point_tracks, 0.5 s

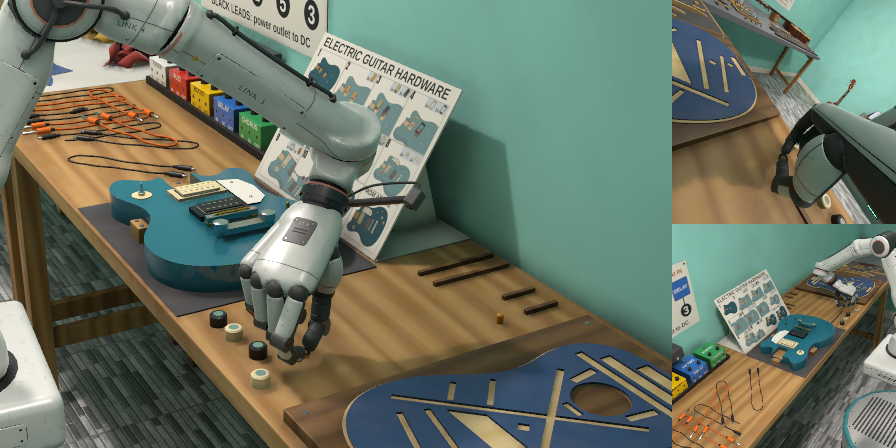R -46 171 1341, -6 93 35, -47 29 -83, 4, tips 24 48 155, 26 82 157, 9 63 90, -14 59 81, -31 59 73. Base. Camera 1520, 2 -91 -41
0: (304.0, 270.0, 1.299)
1: (304.2, 351.3, 1.351)
2: (295.2, 358.4, 1.331)
3: (0.024, 0.048, 0.155)
4: (0.026, 0.082, 0.157)
5: (0.009, 0.063, 0.090)
6: (-0.014, 0.059, 0.081)
7: (-0.031, 0.059, 0.073)
base: (0.000, 0.000, 0.000)

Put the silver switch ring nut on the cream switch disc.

0: (268.7, 206.1, 1.346)
1: (269.0, 287.3, 1.397)
2: (265.6, 293.2, 1.378)
3: (0.025, 0.052, 0.152)
4: (0.026, 0.078, 0.155)
5: (0.009, 0.064, 0.089)
6: (-0.015, 0.062, 0.079)
7: (-0.030, 0.059, 0.073)
